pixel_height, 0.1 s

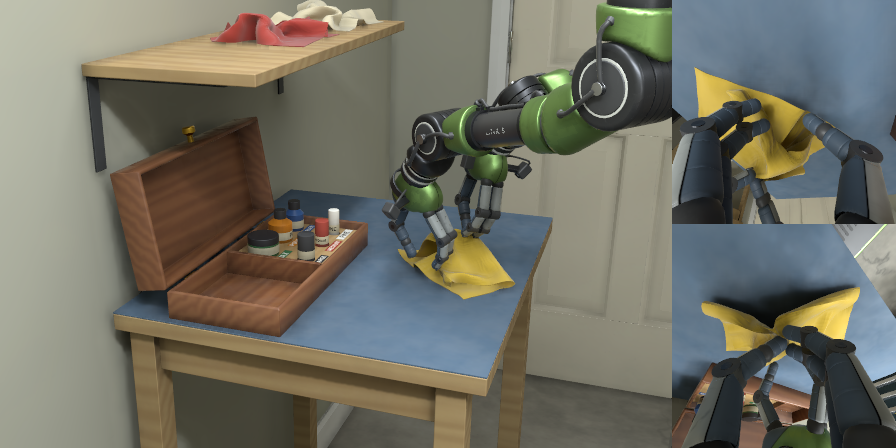R 226 486 1360, -22 97 -10, 39 -1 -92, 0, tips 0 -5 143, 12 7 145, -12 8 145. L 147 519 1325, 16 98 10, -71 4 71, 40, tips 0 30 144, 12 -33 146, -12 -22 145. Base. Camera 559, 0 33 94, 100 0 0

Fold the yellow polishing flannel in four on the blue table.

R466220087501500500500t500506497i500493497m500493497 L420247051502497501506t500501502i500500501m500498502
